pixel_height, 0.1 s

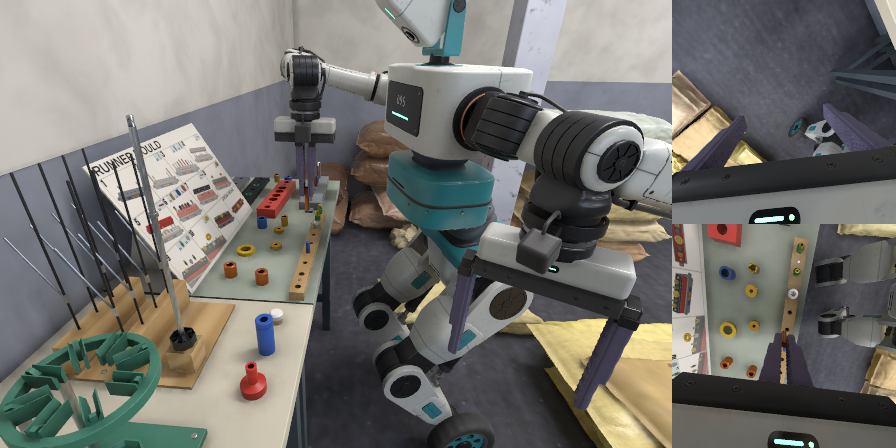R -66 296 781, -1 100 -1, 100 1 -8, 8. L 216 334 301, 0 100 0, -83 0 55, 128. Base. Camera 450, 0 44 90, 100 -1 0

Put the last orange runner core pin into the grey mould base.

R307178164501500499492 L513364116500500500500 B500500500
